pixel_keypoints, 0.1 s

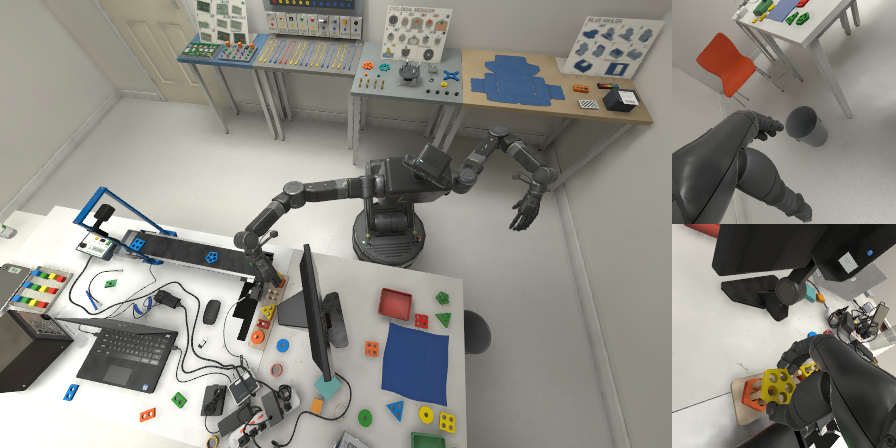R -262 223 1094, 4 47 88, 54 74 -41, 44, tips 15 17 124, 23 76 125, 6 77 126, -10 43 56, -22 42 51. L 846 -32 1218, 4 47 88, 37 -82 43, 96, tips 15 12 123, 21 -106 124, 4 -106 125, -13 -107 122, -28 -104 102. Base. Camera 1163, -3 -47 -88

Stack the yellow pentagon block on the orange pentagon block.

R432565516437571512442584517t501516498i499492499m500491498r500500500l501499501 L691468500676474500674504500 B500500500
